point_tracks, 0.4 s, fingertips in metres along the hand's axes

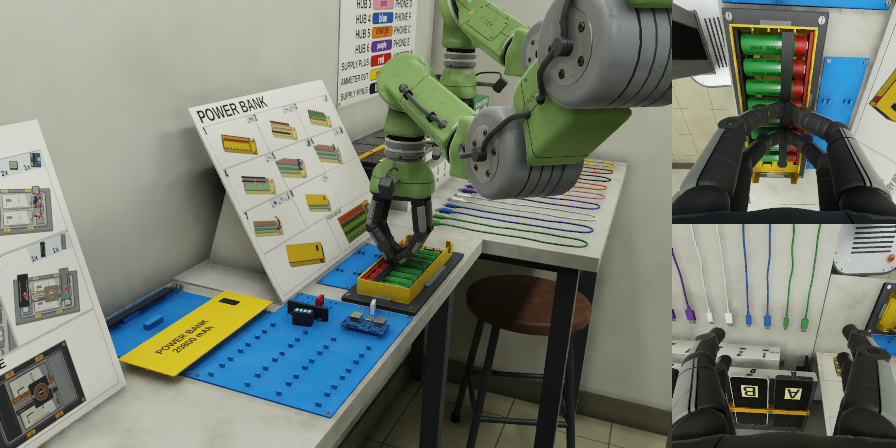R 226 -150 1359, -3 95 32, -32 29 -90, 126, tips 18 -74 147, 18 74 147, -18 74 147, -18 -75 146. L 96 43 1084, -3 95 31, -91 -16 38, 0, tips 18 6 146, 18 -7 146, -18 -5 146, -18 7 146. Base. Camera 420, 3 -95 -31
0: (457.1, 82.2, 1.321)
1: (458.2, 138.3, 1.424)
2: (445.3, 152.8, 1.293)
3 thumb: (0.018, -0.074, 0.147)
4 index: (0.018, 0.074, 0.147)
5 middle: (-0.018, 0.074, 0.147)
6 ring: (-0.018, -0.075, 0.146)
10: (402.3, 175.4, 1.046)
11: (391.3, 250.1, 1.088)
12: (403.6, 252.3, 1.080)
13 thumb: (0.018, 0.006, 0.146)
14 index: (0.018, -0.007, 0.146)
15 middle: (-0.018, -0.005, 0.146)
16 ring: (-0.018, 0.007, 0.146)
base: (0.000, 0.000, 0.000)

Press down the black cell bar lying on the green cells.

0: (456.9, 82.4, 1.321)
1: (458.0, 138.4, 1.425)
2: (445.1, 153.0, 1.293)
6 ring: (-0.018, -0.074, 0.146)
10: (401.0, 179.8, 1.044)
11: (390.0, 254.5, 1.085)
12: (402.3, 256.8, 1.078)
13 thumb: (0.018, 0.000, 0.144)
14 index: (0.018, 0.001, 0.143)
15 middle: (-0.018, 0.003, 0.143)
16 ring: (-0.018, -0.001, 0.143)
